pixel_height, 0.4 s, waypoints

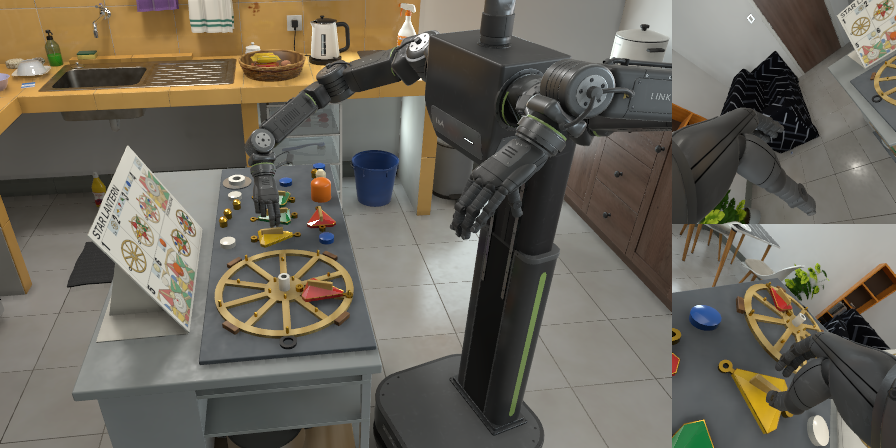R -167 761 1267, 2 100 -7, 20 -7 -98, 26, tips 13 20 104, 20 59 105, 6 59 105, -8 34 55, -18 32 50. L 209 403 673, 0 100 0, 92 0 38, 81, tips 13 10 103, 18 -89 104, 3 -90 105, -11 -90 102, -24 -88 86. Base. Camera 830, 0 52 85, 100 0 0

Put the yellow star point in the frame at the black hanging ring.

R269219068500500500499t500500500m500500500r500500500l499500499 L487217426t500500500 B500500500
